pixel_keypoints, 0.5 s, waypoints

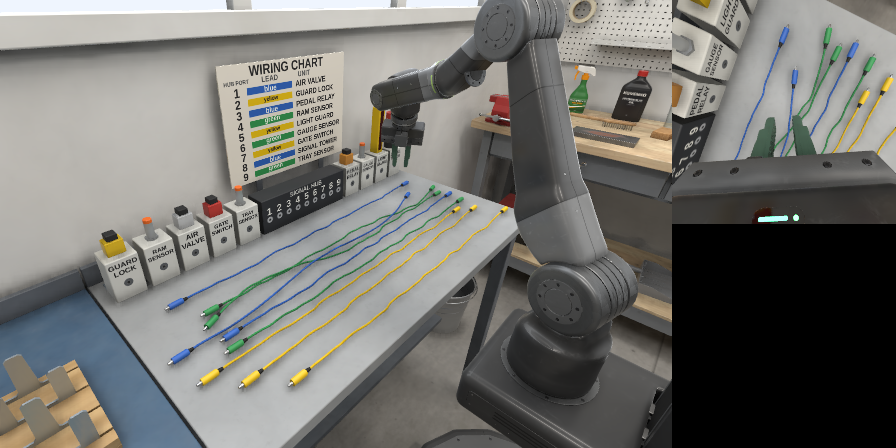R 186 -180 1114, 5 71 70, 97 14 -21, 21. Base. Camera 556, 1 -86 -51

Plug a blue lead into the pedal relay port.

R569384596561430592576435585 B500500500
